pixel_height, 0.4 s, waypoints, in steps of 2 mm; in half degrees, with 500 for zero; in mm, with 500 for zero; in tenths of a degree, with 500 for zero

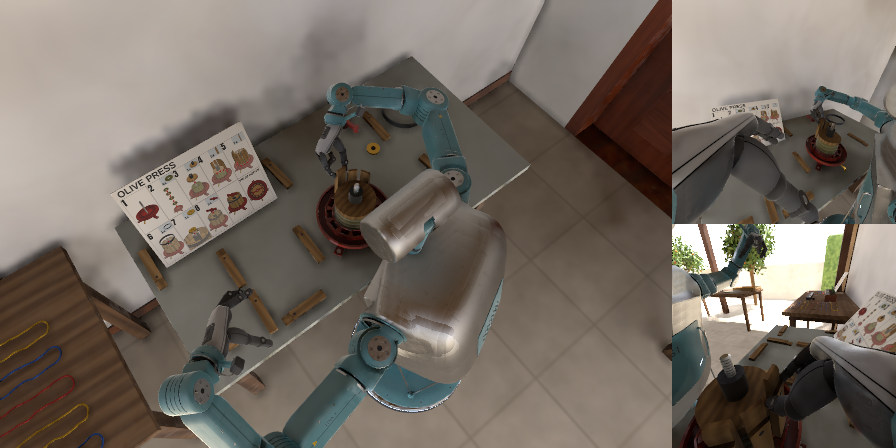R 21 1167 740, 39 74 -55, -81 -2 -59, 13, tips 15 27 124, 15 65 126, 6 45 63. L -155 942 236, 63 71 32, 44 0 -90, 96, tips 15 12 123, 21 -106 124, 4 -106 125. Base. Camera 2107, 1 90 43, 100 -1 0

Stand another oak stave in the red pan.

R337172465499500500487t501509498i501491498m500499500 B500500500
